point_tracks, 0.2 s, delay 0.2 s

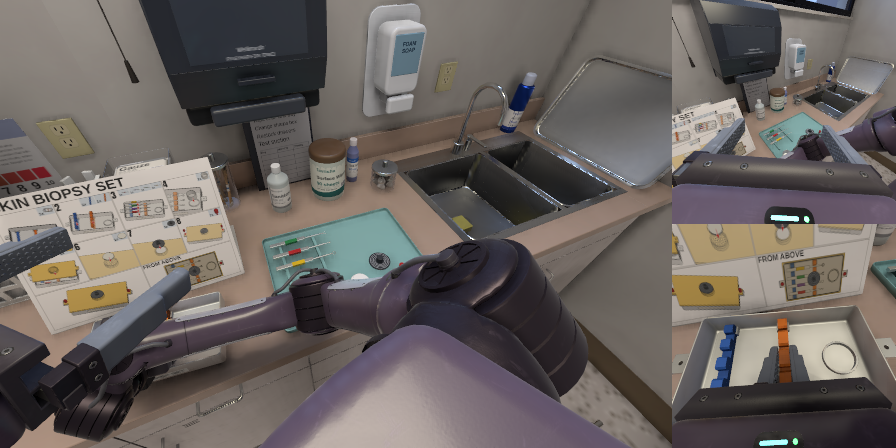R -368 234 591, -21 -6 98, 96 -20 20, 15. L -178 32 226, 29 -44 85, 95 26 -19, 110. Base. Head -53 45. Camera 625, 0 -70 -71
0: (127.6, 369.4, 0.474)
1: (147.2, 339.2, 0.587)
2: (165.3, 334.4, 0.594)
10: (-159.5, 419.8, 0.123)
11: (178.1, 288.3, 0.213)
12: (45.2, 241.2, 0.238)
base: (0.000, 0.000, 0.000)
head: (-0.917, 0.788)

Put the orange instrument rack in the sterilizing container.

0: (130.2, 370.8, 0.479)
1: (152.9, 339.5, 0.594)
2: (163.3, 336.8, 0.598)
10: (-159.2, 419.7, 0.123)
11: (178.2, 288.3, 0.214)
12: (45.3, 241.1, 0.238)
